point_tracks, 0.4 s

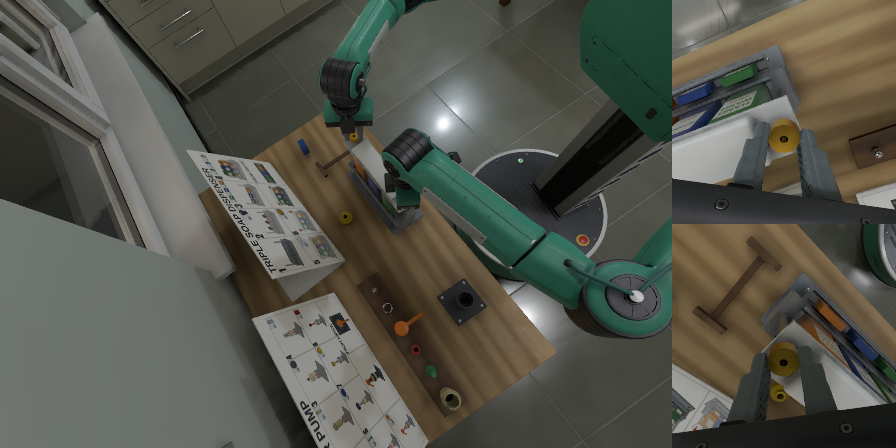R 46 -230 885, 17 31 94, 98 1 -18, 24. L 165 -61 806, 17 31 94, 2 95 -31, 24. Camera 958, -17 -31 -94
0: (346.2, 105.3, 0.772)
1: (344.3, 134.8, 0.889)
2: (361.2, 134.2, 0.881)
10: (405.5, 175.1, 0.694)
11: (405.3, 206.0, 0.799)
12: (403.9, 188.7, 0.813)

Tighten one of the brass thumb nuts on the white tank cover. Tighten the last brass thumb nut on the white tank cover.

0: (346.8, 105.5, 0.772)
1: (343.0, 134.9, 0.890)
2: (363.7, 134.5, 0.879)
10: (405.2, 175.6, 0.695)
11: (405.2, 209.8, 0.797)
12: (403.5, 186.7, 0.816)
